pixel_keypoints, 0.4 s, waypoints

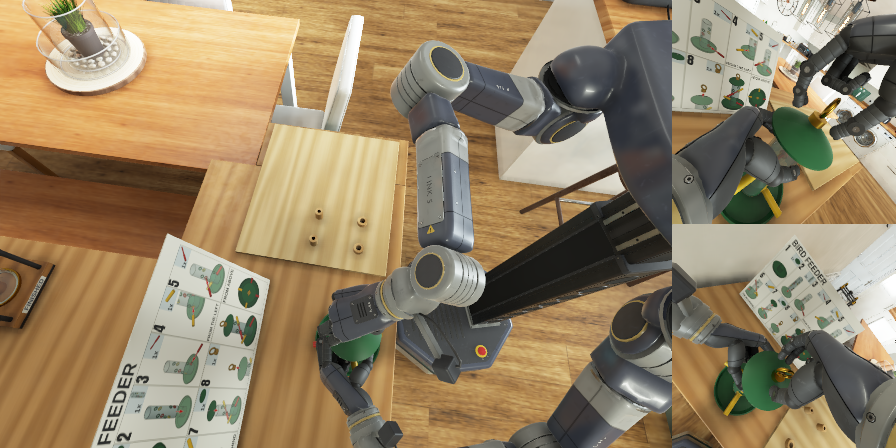R 31 186 574, 1 40 92, -97 22 -9, 44, tips 15 17 124, 24 76 125, 6 76 125, -10 41 65, -22 40 58. L 30 221 650, 27 -66 70, 95 28 -10, 51, tips 15 -13 124, 23 -79 125, 6 -79 125, -10 -44 56, -22 -42 50. Base. Camera 829, 3 -42 -91

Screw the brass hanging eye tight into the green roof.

R498673461525663466494683476t500500500i500500500m500499500r500500501l500500500 L498756500527670501500657499t501481497i499508499m500510498r500501500l501500500 B500500500
